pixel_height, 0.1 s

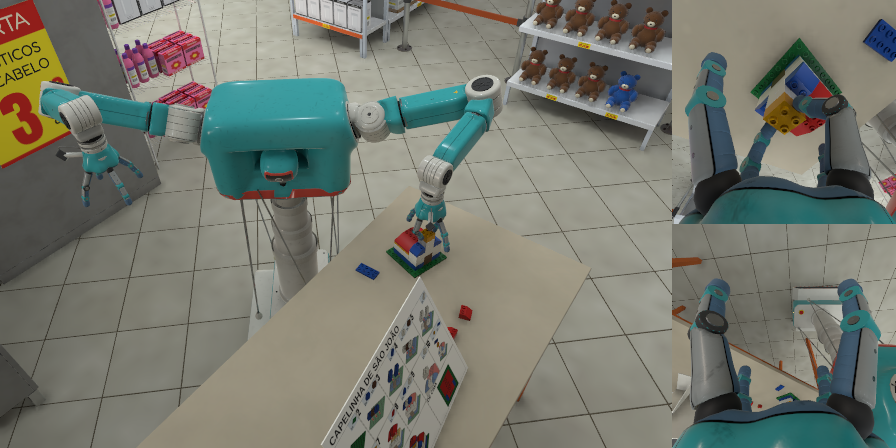R -583 811 975, 0 100 0, 69 0 72, 126, tips 0 -73 123, 72 0 123, 0 72 123, -72 0 123. L 224 1018 995, 0 100 -2, -81 -1 -58, 28, tips 0 22 122, 75 0 122, 0 -20 122, -75 0 122. Base. Camera 1137, -2 70 71, 100 3 0

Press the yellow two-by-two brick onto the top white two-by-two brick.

R113187326i500500500m500500500r500500500 L427232121500500500504t500501500i500500500m500498500r500500500 B500500500
